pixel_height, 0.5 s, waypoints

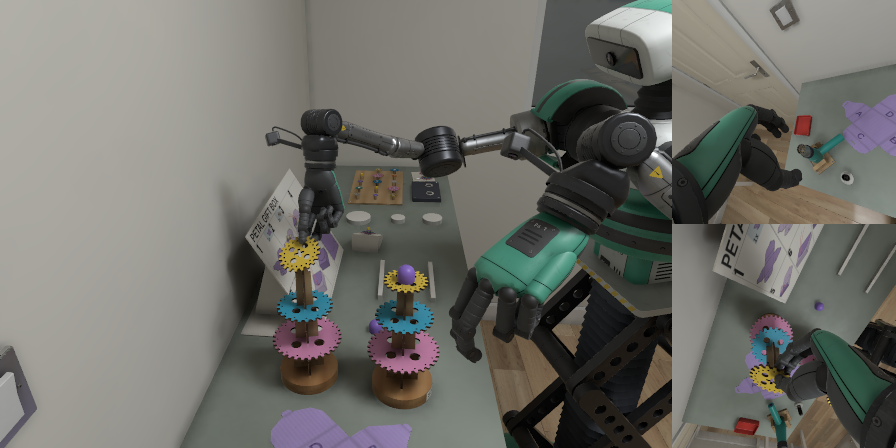R -73 442 830, -25 59 -77, 23 81 54, 0, tips 15 39 123, 23 54 124, 7 53 125, -10 43 56, -22 42 51. L 160 345 426, -1 100 1, 88 0 48, 59, tips 15 -10 124, 24 -84 126, 6 -84 126, -10 -40 66, -21 -39 60. Base. Camera 751, -1 44 90, 100 3 0

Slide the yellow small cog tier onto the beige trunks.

R303245297500499500500t500513495i499495498m499495498r500500500l500500500 L495331407500500500499t500500500i500500500m500500500r500500500l500500499 B500500500
